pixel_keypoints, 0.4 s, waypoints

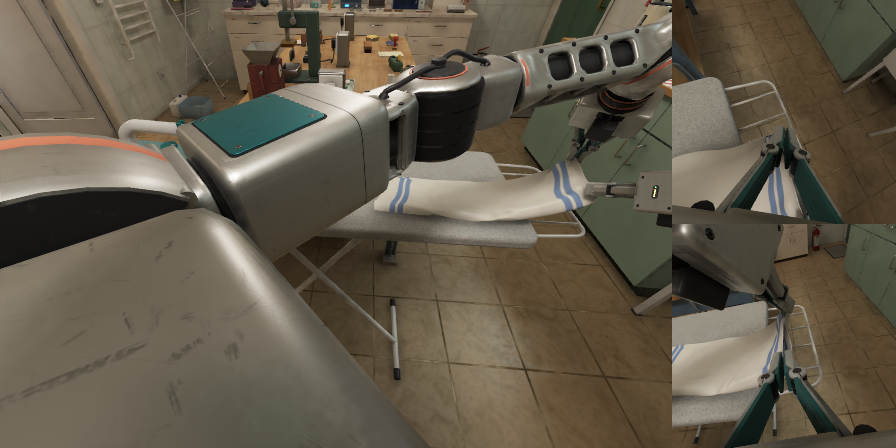R 504 -66 554, 2 -15 99, 100 3 -2, 2. L 524 -152 627, 34 30 89, 79 42 -45, 3. Camera 1328, 0 -72 -69

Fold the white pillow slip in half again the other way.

R828385392745396416760395416 L750283419731350434714346438
